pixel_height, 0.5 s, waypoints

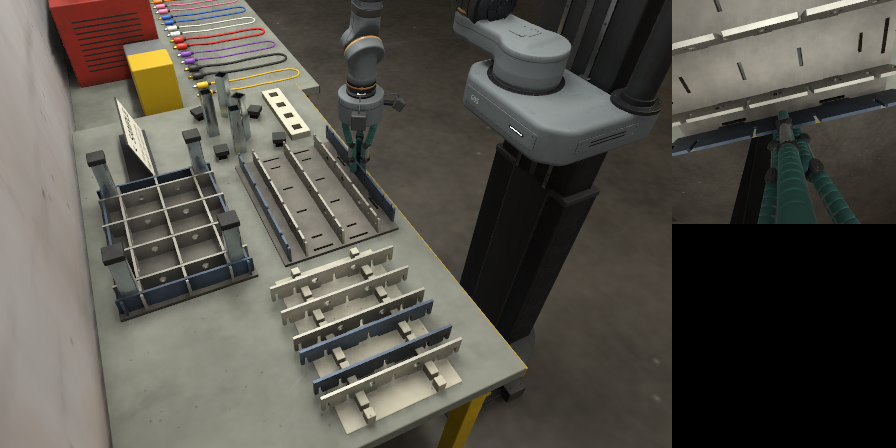R 55 729 956, 0 100 0, -82 1 58, 11. Base. Camera 783, 0 70 72, 100 0 0

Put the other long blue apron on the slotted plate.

R358167046500500500489
